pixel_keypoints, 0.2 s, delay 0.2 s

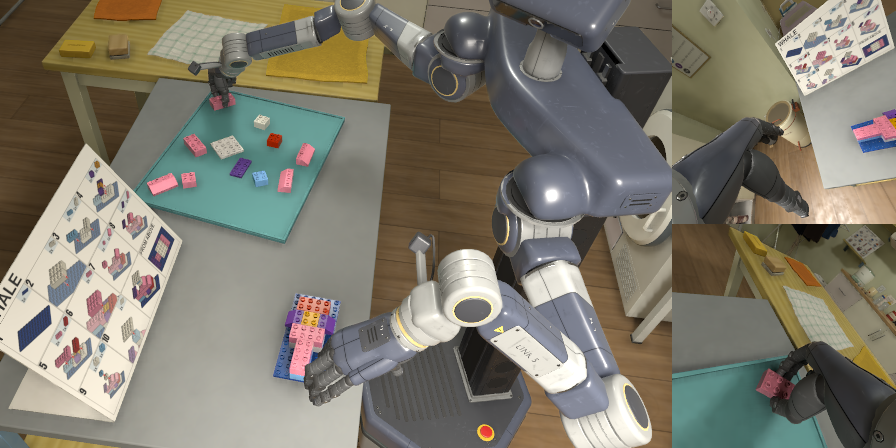R -314 -346 1644, -5 67 74, -48 -67 57, 27, tips 15 23 124, 24 65 126, 7 66 125, -10 40 65, -21 39 58. L 27 207 830, -5 67 74, 99 -7 12, 96, tips 15 12 123, 21 -106 124, 4 -106 125, -13 -107 122, -28 -104 102. Base. Camera 1034, 5 -67 -74

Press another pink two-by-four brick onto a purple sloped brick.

R381245491388308494383299489t503526492i498486496m499488496r500500496l501500496 L525651500559715500477727500 B500500500
